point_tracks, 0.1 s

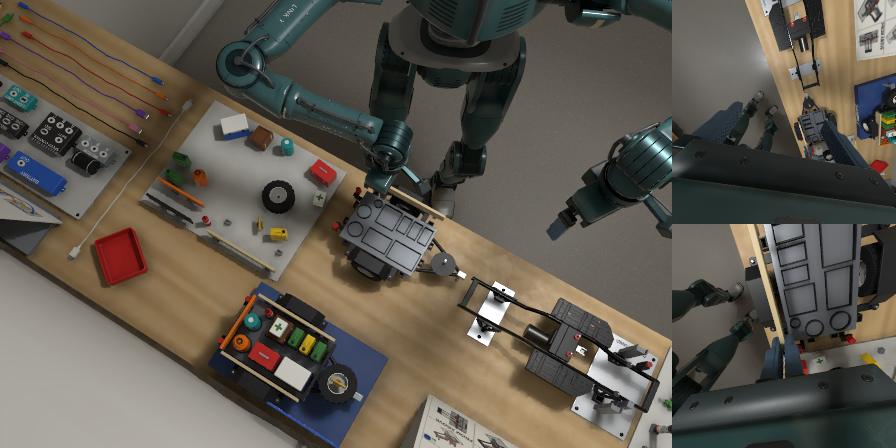R 104 -84 1284, 1 31 95, -51 81 -27, 5. L 397 -13 956, 1 32 95, -89 43 -14, 110. Base. Camera 2172, 0 -32 -95
0: (388.1, 160.1, 1.170)
1: (386.5, 178.7, 1.287)
2: (380.7, 188.0, 1.281)
10: (618.2, 186.1, 0.842)
11: (550.7, 232.8, 0.946)
12: (618.8, 197.4, 0.965)
base: (0.000, 0.000, 0.000)

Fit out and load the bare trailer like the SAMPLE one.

0: (387.6, 162.4, 1.181)
1: (385.5, 181.6, 1.297)
2: (381.0, 189.0, 1.292)
